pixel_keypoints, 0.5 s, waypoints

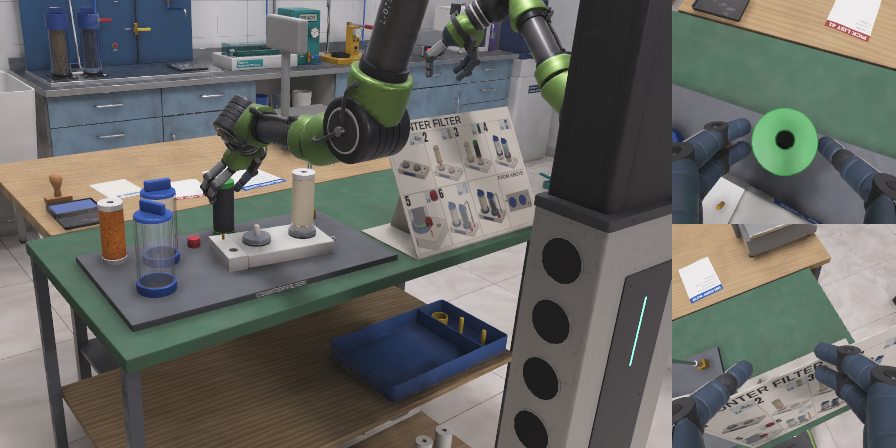R 245 -344 1540, -22 55 80, 94 -8 32, 55, tips 0 -37 145, 12 35 146, -12 35 146. L -240 -74 1477, -47 61 64, 65 -25 72, 60, tips 0 39 146, 12 -38 146, -12 -38 146. Base. Camera 605, 4 -93 -37

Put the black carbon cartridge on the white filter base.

R627210501591272500623271501t500499500i500500500m500500500 L410391500400443497377453504t500492500i500508500m500508500 B500500500
